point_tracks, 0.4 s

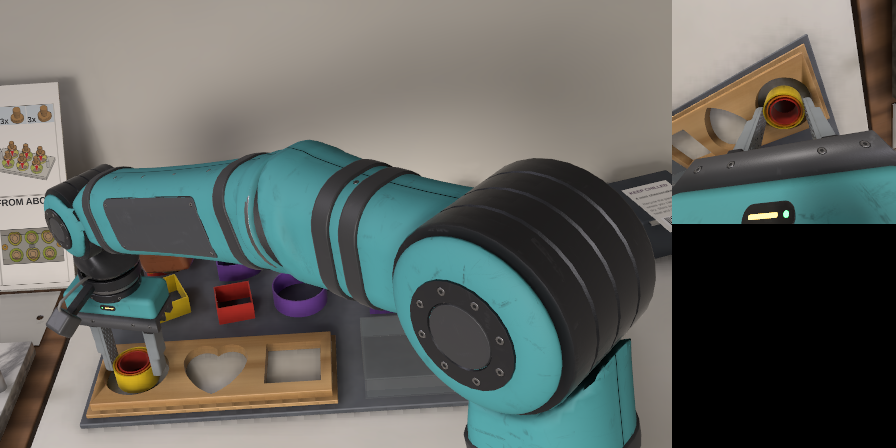R -250 170 993, 6 82 57, -98 -7 20, 52. Camera 734, -6 -82 -57
0: (113.3, 284.5, 0.925)
1: (160.9, 363.0, 0.986)
2: (107.1, 356.9, 1.000)

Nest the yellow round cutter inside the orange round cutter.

0: (113.3, 285.3, 0.925)
1: (168.2, 364.5, 0.984)
2: (100.2, 356.8, 1.002)
